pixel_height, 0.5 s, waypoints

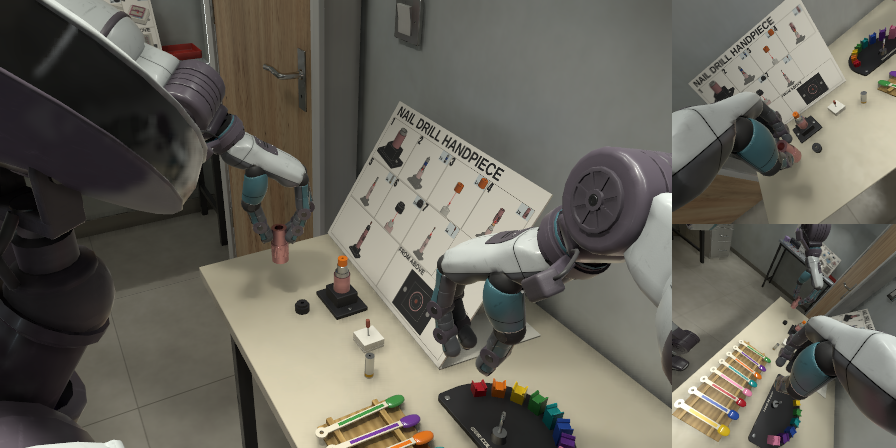R 151 430 473, 1 100 0, -55 1 83, 17, tips 21 39 153, 34 77 155, 9 77 154. L -89 490 812, -1 100 -1, -95 -1 -30, 16, tips 22 -39 153, 34 -75 155, 9 -75 155. Camera 628, 0 51 86, 100 -1 0

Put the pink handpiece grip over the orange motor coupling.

R473347196500500500501t500500500i500501500m500500500 L336218166500490500484t501486496i499505498m499508497
